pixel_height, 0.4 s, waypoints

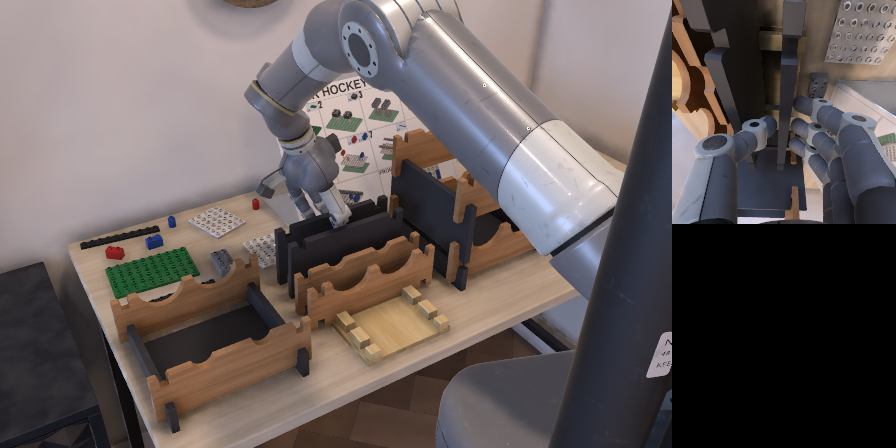R -5 673 1033, 31 93 18, -52 0 86, 17, tips 0 -21 176, 30 19 178, 0 19 178, -30 19 178. Camera 797, 0 56 83, 100 0 0

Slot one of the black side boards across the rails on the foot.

R331215124500500500483t500504500i500494499m500494499r500495500
